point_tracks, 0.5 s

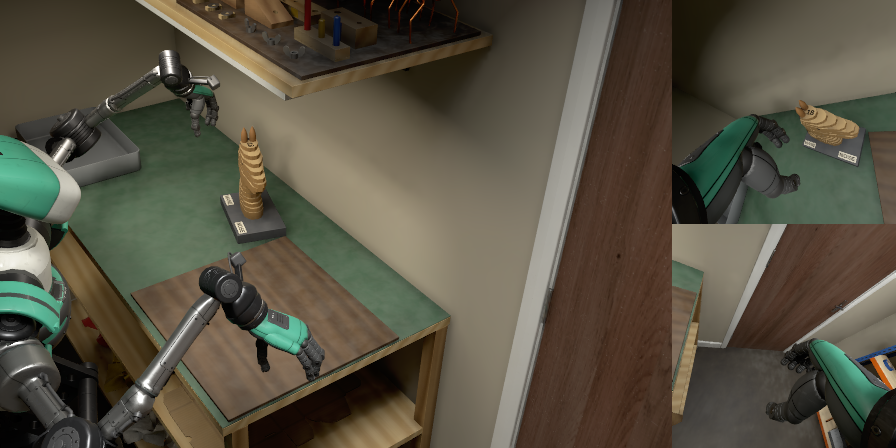R -85 249 1366, -2 83 56, 100 -1 5, 61, tips 15 9 124, 21 85 126, 4 85 125, -12 86 122, -28 88 109. L -336 -249 1970, -3 83 56, -35 52 -78, 50, tips 15 -14 124, 24 -79 125, 7 -79 126, -10 -41 65, -22 -39 59. Base. Camera 1248, 3 -83 -56
0: (285.7, 312.1, 1.298)
1: (263.5, 364.3, 1.364)
2: (309.7, 363.5, 1.368)
3: (0.015, 0.009, 0.124)
4: (0.021, 0.085, 0.126)
5: (0.004, 0.085, 0.125)
6: (-0.012, 0.086, 0.122)
7: (-0.028, 0.088, 0.109)
10: (199.7, 81.2, 1.903)
11: (196.3, 130.9, 1.943)
12: (209.7, 119.4, 1.997)
13: (0.015, -0.014, 0.124)
14: (0.024, -0.079, 0.125)
15: (0.007, -0.079, 0.126)
16: (-0.010, -0.041, 0.065)
17: (-0.022, -0.039, 0.059)
base: (0.000, 0.000, 0.000)

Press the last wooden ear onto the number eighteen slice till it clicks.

done
